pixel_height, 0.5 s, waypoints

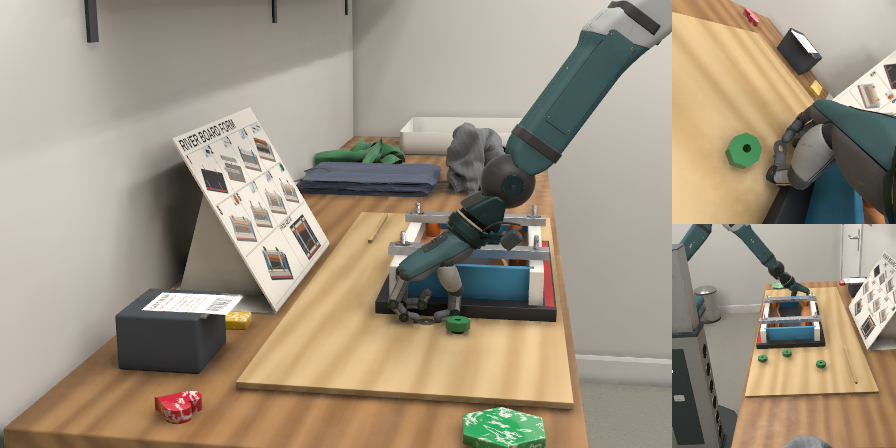R 120 455 1305, -2 100 0, -100 -2 -3, 11, tips 17 26 106, 18 59 107, 7 43 73. Base. Camera 462, 0 23 97, 100 1 0

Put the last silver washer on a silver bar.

R426289058500500500489t501503499i501497499m500500494 B500500500
